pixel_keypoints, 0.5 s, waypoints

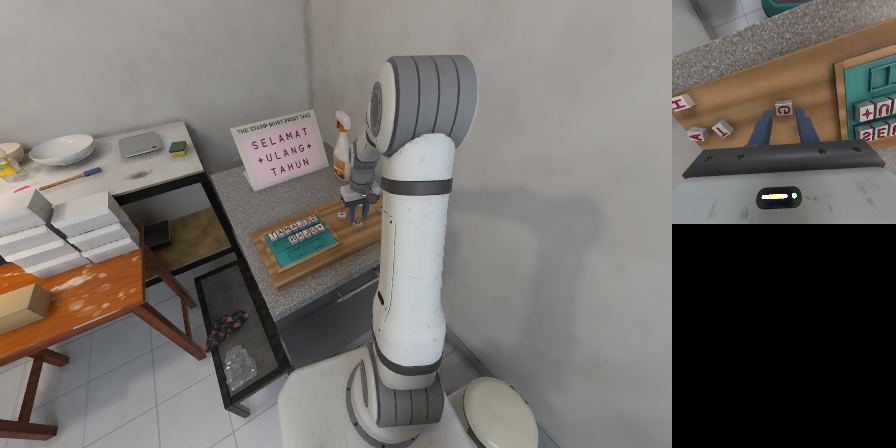R 72 -25 800, 0 69 72, -94 24 -23, 34. Base. Head -17 46. Camera 637, 0 -70 -72

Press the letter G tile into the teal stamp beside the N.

R523452521527491518513497519 B500500500
